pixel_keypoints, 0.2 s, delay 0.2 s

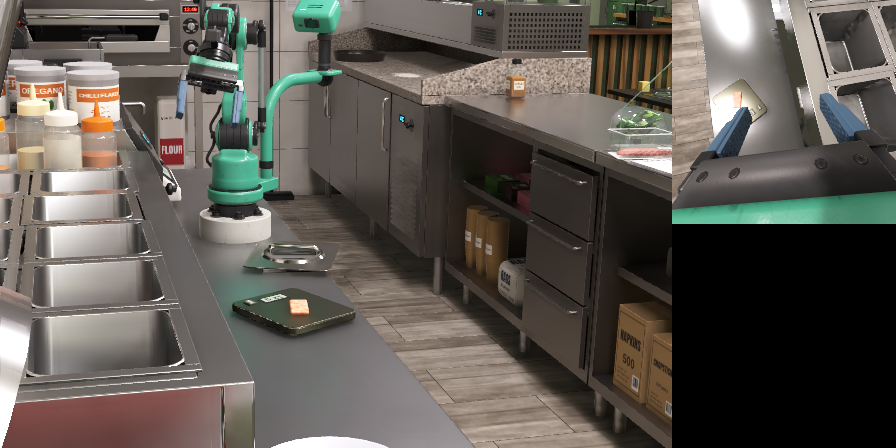R -199 -171 1634, -4 89 -45, -96 -16 -23, 75. Camera 543, 2 -97 -24

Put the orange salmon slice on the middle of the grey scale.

R381238503405340504345325505
